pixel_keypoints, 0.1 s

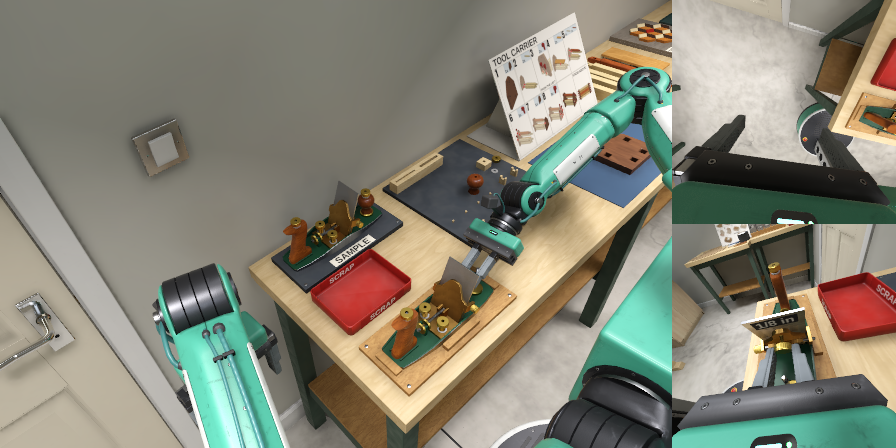R 276 114 1030, -58 81 -8, -66 -41 63, 24. L -134 237 691, 9 72 69, 72 -52 46, 110. Base. Camera 894, -9 -72 -69

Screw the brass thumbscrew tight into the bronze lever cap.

R661511500633583507625576493 L383680500440705500366799500 B500500500
